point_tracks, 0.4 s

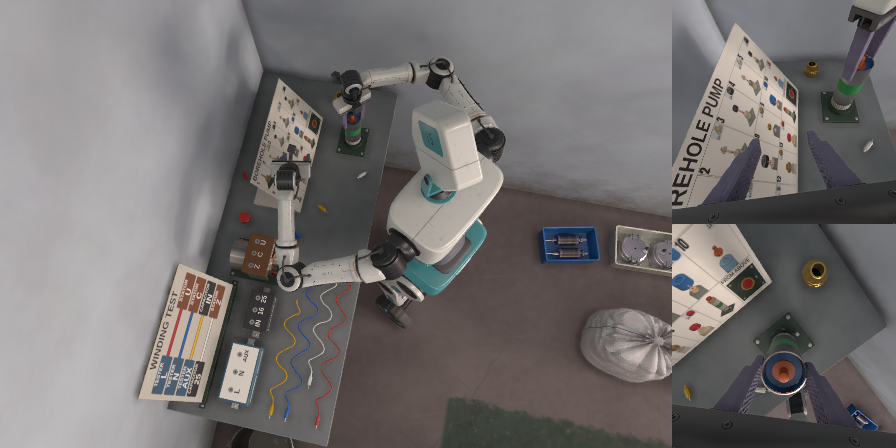R 61 -384 1915, 5 28 96, 86 -50 11, 60. L -139 -234 1826, 6 -39 92, 100 3 -5, 70. Base. Camera 1912, -4 -28 -96
0: (351.0, 102.6, 1.800)
1: (342.3, 124.2, 1.911)
2: (360.7, 113.7, 1.919)
10: (290.9, 166.3, 1.716)
11: (308.3, 156.8, 1.824)
12: (282.9, 156.3, 1.828)
base: (0.000, 0.000, 0.000)

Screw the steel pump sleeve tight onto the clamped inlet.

0: (351.0, 102.5, 1.800)
1: (342.1, 122.3, 1.912)
2: (361.0, 115.5, 1.917)
10: (290.9, 166.3, 1.715)
11: (308.3, 156.7, 1.823)
12: (282.9, 156.2, 1.828)
